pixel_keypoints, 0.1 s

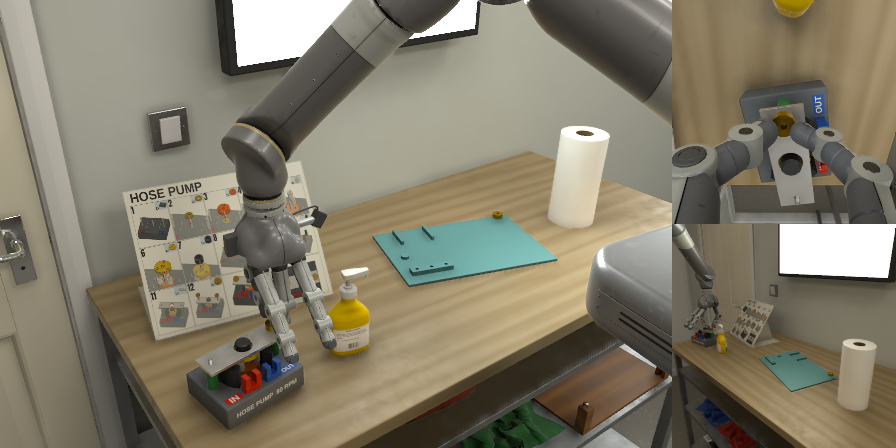R -100 136 1002, 1 89 46, 52 39 -76, 10, tips 0 -18 176, 30 124 157, 0 16 178, -30 125 157. Base. Camera 1535, -1 -89 -46

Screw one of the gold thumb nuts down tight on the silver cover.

R431530501432624498439634503t500505500i500500500m500494500r500500501 B500500500
